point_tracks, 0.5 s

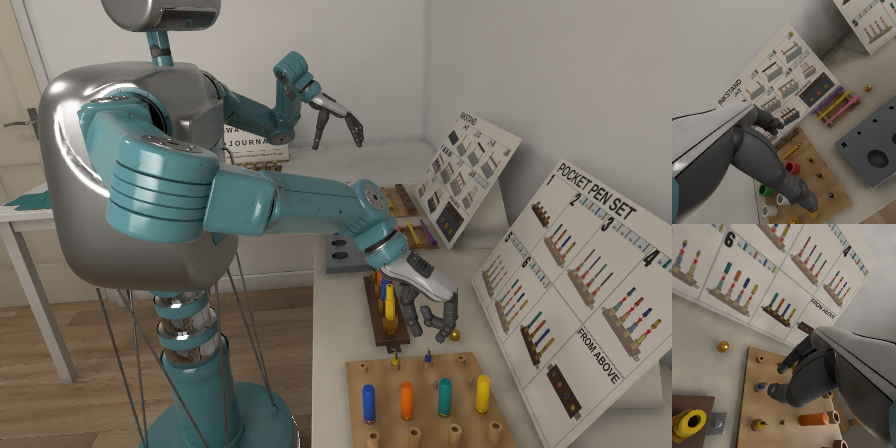R 143 165 663, 6 91 40, 89 13 -44, 9, tips 15 30 124, 15 64 126, 6 44 74. L 4 -214 1158, 7 91 40, -100 7 0, 96, tips 15 12 123, 21 -106 124, 4 -106 125. Base. Camera 492, -7 -91 -40
0: (430.1, 261.8, 0.615)
1: (418.7, 328.3, 0.669)
2: (437.6, 333.0, 0.656)
3: (0.015, 0.030, 0.124)
4: (0.015, 0.064, 0.126)
5: (0.006, 0.044, 0.074)
10: (333.2, 96.8, 1.110)
11: (314.7, 144.5, 1.158)
12: (357.9, 141.4, 1.158)
13: (0.015, 0.012, 0.123)
14: (0.021, -0.106, 0.124)
15: (0.004, -0.106, 0.125)
base: (0.000, 0.000, 0.000)

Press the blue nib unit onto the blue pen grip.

0: (429.7, 285.4, 0.631)
1: (420.8, 349.0, 0.684)
2: (434.7, 352.8, 0.674)
3: (0.015, 0.034, 0.125)
4: (0.015, 0.058, 0.126)
5: (0.006, 0.044, 0.075)
10: (333.3, 96.8, 1.110)
11: (314.7, 144.6, 1.158)
12: (357.9, 141.4, 1.159)
